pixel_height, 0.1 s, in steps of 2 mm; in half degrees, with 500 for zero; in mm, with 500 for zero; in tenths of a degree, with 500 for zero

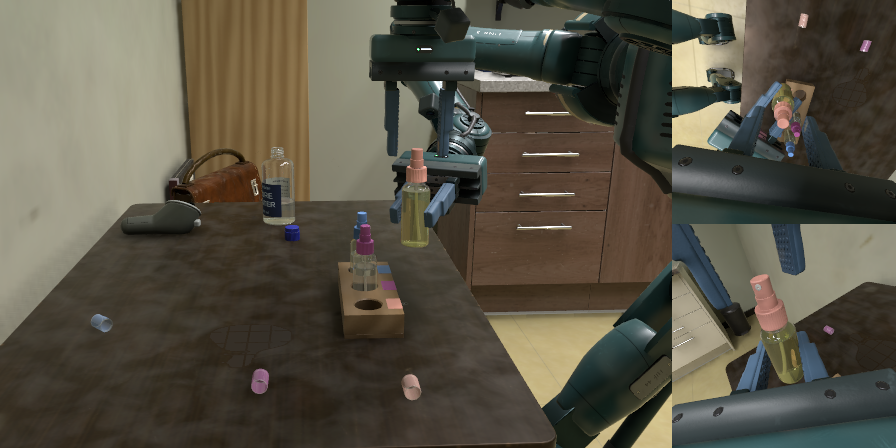R 91 219 768, -43 26 -87, -89 1 45, 31. L 93 138 769, -1 100 0, -100 -1 -1, 46. Base. Camera 1111, 0 29 96, 100 0 0

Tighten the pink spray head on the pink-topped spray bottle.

R413212446500500500492 L416154480500500499500 B500500500
